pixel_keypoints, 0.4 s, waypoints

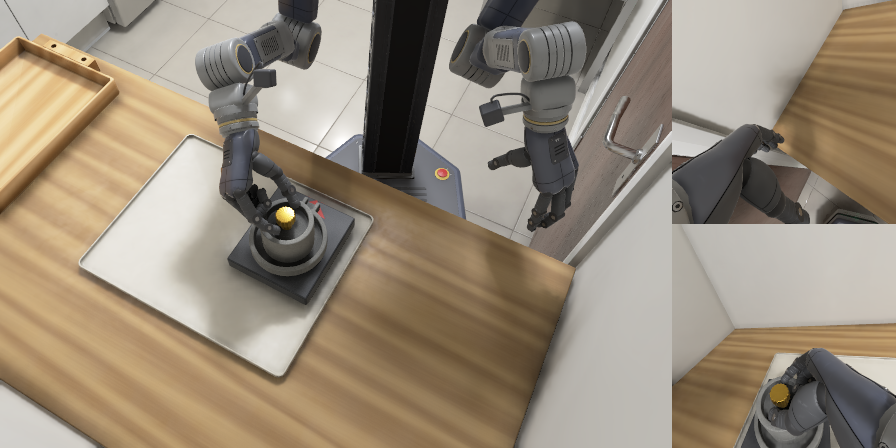R -81 -15 833, 63 66 40, -51 75 -43, 24, tips 14 20 125, 16 74 126, 6 44 74, -10 41 66, -22 39 60. L 283 -48 862, -18 35 92, -51 -83 22, 96, tips 15 11 123, 21 -104 125, 4 -104 126, -13 -105 122, -28 -103 103. Base. Camera 834, 1 -50 -87

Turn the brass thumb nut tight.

R390401499453471497440497502t501506500i500496500m500500500r500500500l501500499 L719402500656409500698499500t500499501i500500500m500500500r500500500l500500500 B500500500
